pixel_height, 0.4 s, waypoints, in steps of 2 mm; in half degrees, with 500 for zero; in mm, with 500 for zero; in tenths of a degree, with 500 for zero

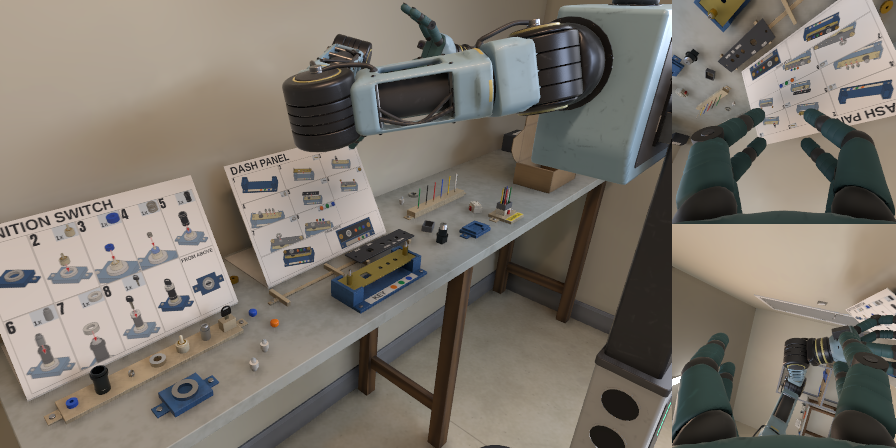R 132 99 1064, -88 -24 -41, -29 95 7, 112, tips 19 -66 131, 19 66 131, -19 66 131, -19 -66 131. L 8 294 1041, -8 84 54, -99 0 -15, 39, tips 19 28 131, 19 -28 131, -19 -28 131, -19 28 131. Base. Camera 1454, 0 44 90, 100 -1 0

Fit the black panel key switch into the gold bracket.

R379115591377566470500t500500500i500500500m500500500r500500500 L338137580500500500501i500500500m500500500r500501500 B500500500
